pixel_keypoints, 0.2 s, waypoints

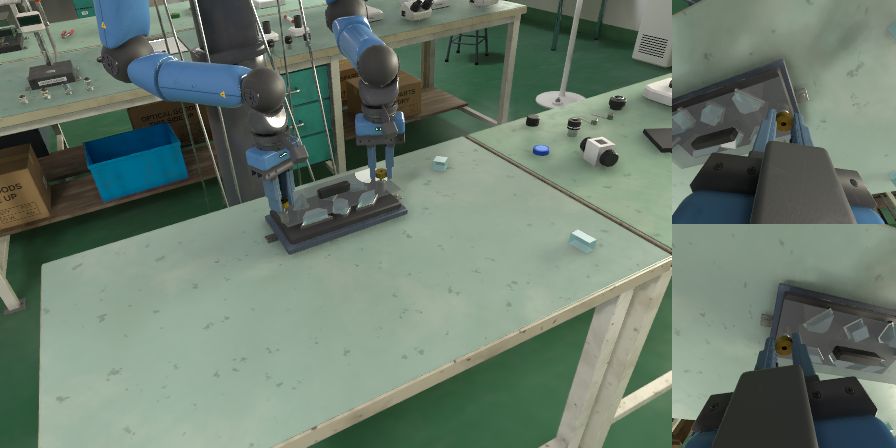R -106 -46 982, 7 82 57, 66 -47 59, 23. L 95 -111 1055, 8 82 57, 100 -3 -9, 24. Base. Camera 596, -7 -82 -57

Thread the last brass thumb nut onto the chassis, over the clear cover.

R436383502441469509449463495 L542340500548420501540421499 B500500500
